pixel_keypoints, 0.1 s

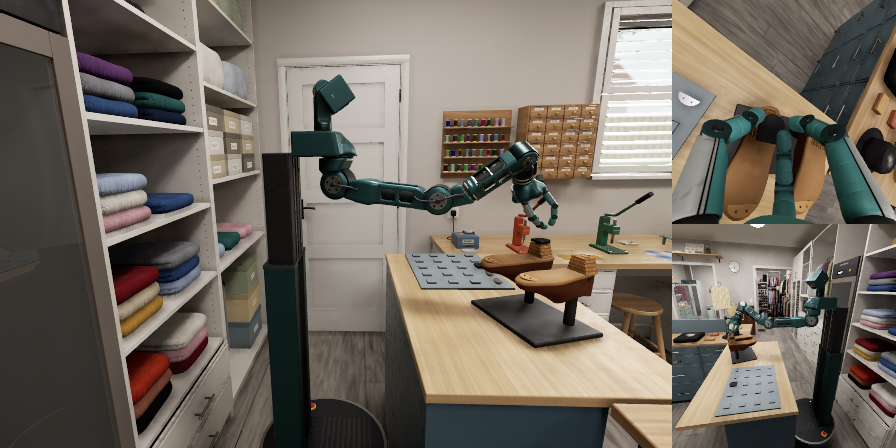R 655 -3 1083, 51 86 6, 2 6 -100, 24, tips 0 -35 157, 13 7 154, -9 5 153. Base. Camera 1433, -2 -98 -21

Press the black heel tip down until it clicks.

R688448500704496492709498508t500520498i495497499m502499499 B500500500
